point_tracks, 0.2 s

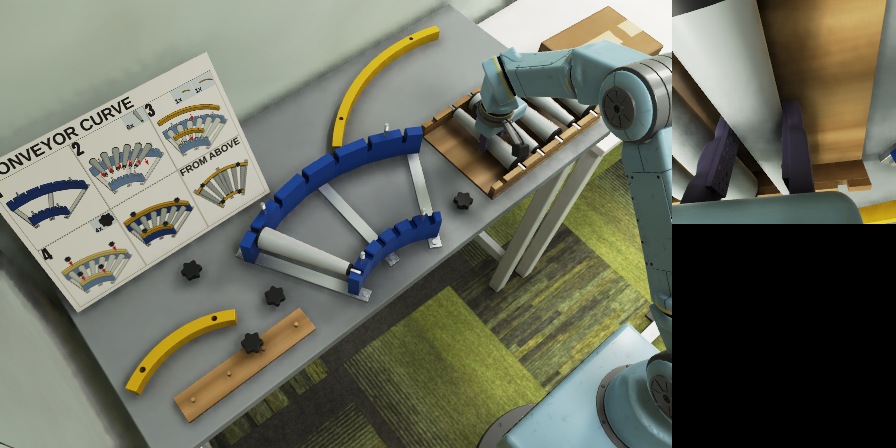R 306 -164 1226, 1 52 86, -79 53 -31, 33. Base. Camera 993, 0 -52 -86
0: (496.8, 103.2, 1.123)
1: (492.6, 137.1, 1.234)
2: (474.5, 149.7, 1.217)
base: (0.000, 0.000, 0.000)

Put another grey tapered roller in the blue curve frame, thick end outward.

0: (497.5, 101.2, 1.118)
1: (487.8, 139.2, 1.224)
2: (480.6, 144.1, 1.218)
